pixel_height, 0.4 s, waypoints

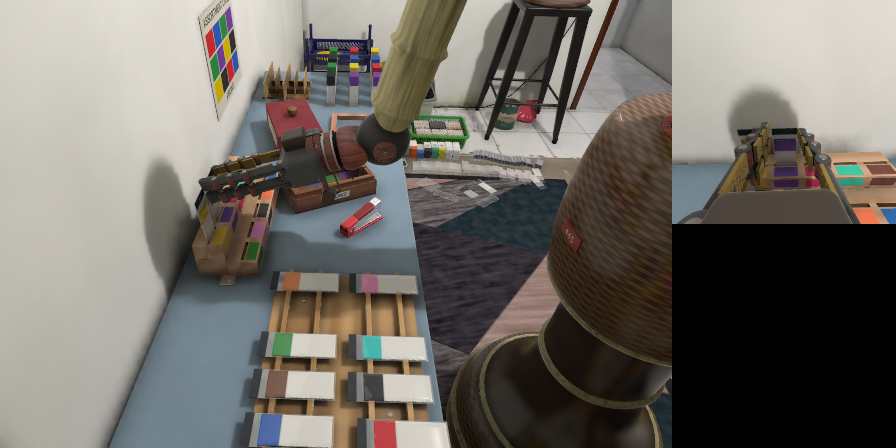R -191 410 588, -96 29 2, 2 0 100, 44. Camera 553, 0 65 76, 100 0 0

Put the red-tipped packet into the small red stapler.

R245189148499500483504
